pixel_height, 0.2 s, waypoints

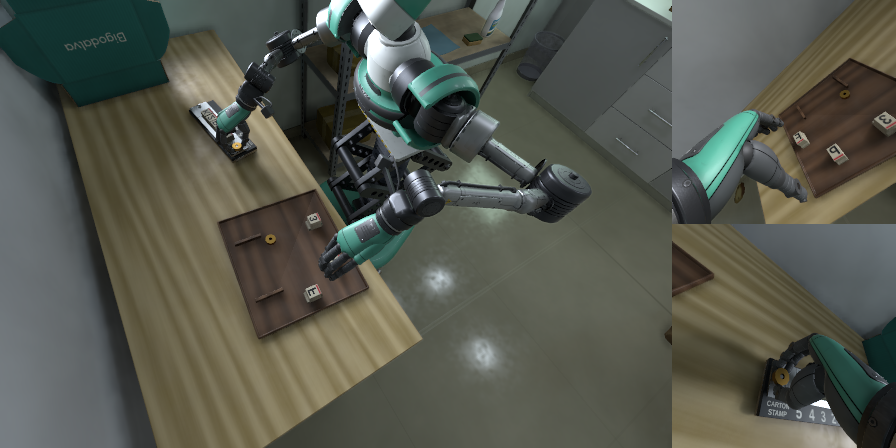R -237 742 687, 1 100 -1, -89 0 -45, 25, tips 11 26 124, 23 66 125, 6 65 124, -9 40 61, -21 40 54. L 84 611 280, 0 100 1, 92 0 40, 96, tips 15 12 123, 21 -106 124, 4 -106 125, -13 -107 122, -28 -104 102. Base. Camera 786, 8 86 50, 100 -9 0

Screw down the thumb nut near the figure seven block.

R236145044500500500502t501499500i500501500m500501500r500500500l500500500 L348252175 B500500500
